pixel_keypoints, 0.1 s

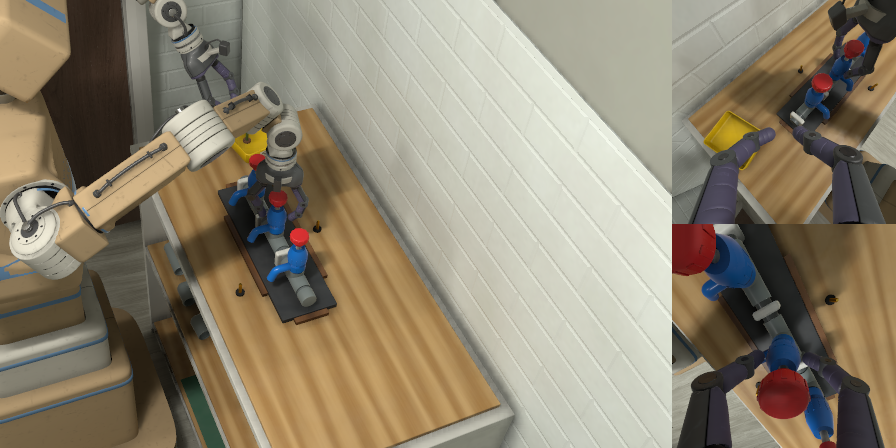R -120 -22 1884, -9 67 74, 99 13 0, 44, tips 0 -31 146, 0 30 146. L -224 -251 1935, 46 73 50, -35 67 -66, 19, tips 0 18 146, 0 -18 146. Base. Camera 1512, 10 -67 -74

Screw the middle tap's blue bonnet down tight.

R444420500429480500453484500t500510500i500496500 L363250500388330499398312501t500500500i500500500
